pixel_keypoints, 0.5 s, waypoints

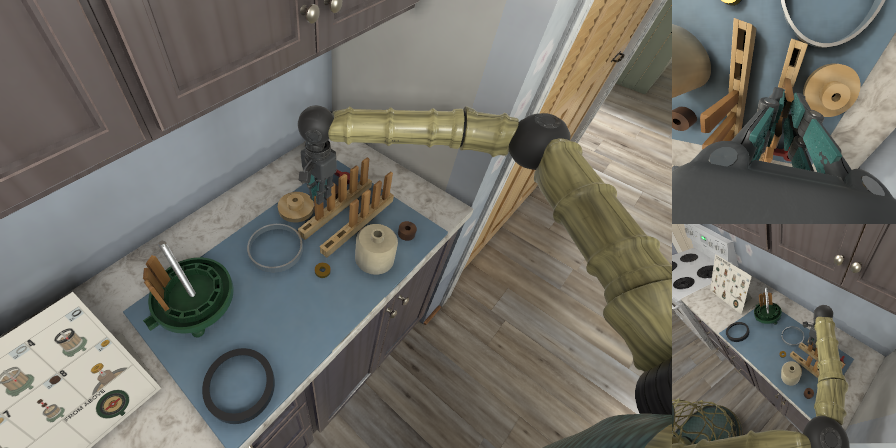R -43 -86 1071, 1 62 78, -72 -54 44, 12. Base. Camera 923, 0 -63 -78

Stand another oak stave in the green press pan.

R482396486486448489481442485 B500500500
